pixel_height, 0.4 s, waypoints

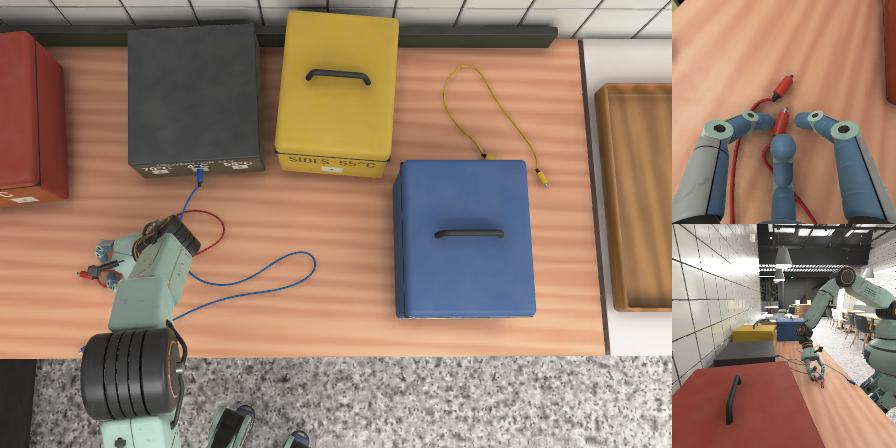R -439 1183 131, -67 74 -8, 4 14 99, 28, tips 0 -23 144, 20 11 147, 18 -11 96. Base. Camera 1192, 1 98 18, 100 -2 0

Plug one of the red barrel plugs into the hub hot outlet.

R112263009500500500501t500500500i500500500m500500501 B500500500
